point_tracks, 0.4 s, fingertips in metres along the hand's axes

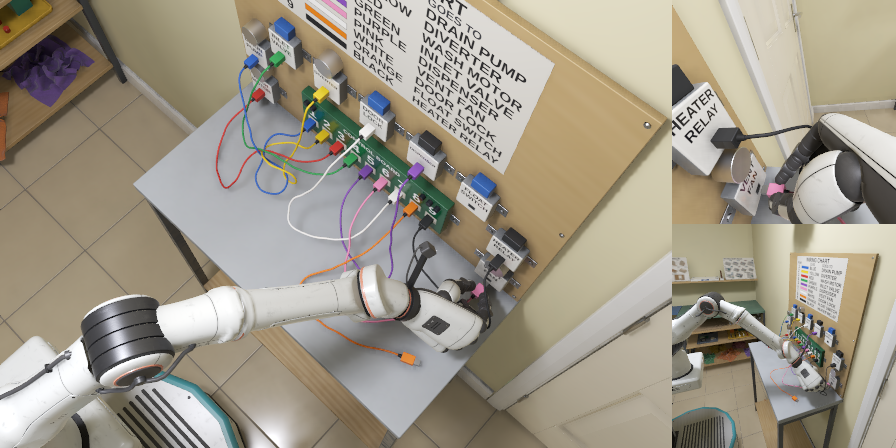R 272 135 1347, 47 -25 85, 66 73 -15, 3, tips 19 48 177, 23 81 179, 9 64 88, -14 61 79, -31 60 72. Base. Camera 1368, -1 -38 -92
0: (455.6, 315.5, 1.245)
1: (471.4, 288.4, 1.348)
2: (479.8, 297.5, 1.345)
3 thumb: (0.019, 0.048, 0.177)
4 index: (0.023, 0.081, 0.179)
5 middle: (0.009, 0.064, 0.088)
6 ring: (-0.014, 0.061, 0.079)
7 little: (-0.031, 0.060, 0.072)
base: (0.000, 0.000, 0.000)

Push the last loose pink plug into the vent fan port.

0: (458.8, 313.2, 1.247)
1: (474.6, 286.4, 1.350)
2: (481.5, 294.2, 1.347)
3 thumb: (0.023, 0.065, 0.173)
4 index: (0.025, 0.066, 0.174)
6 ring: (-0.014, 0.062, 0.079)
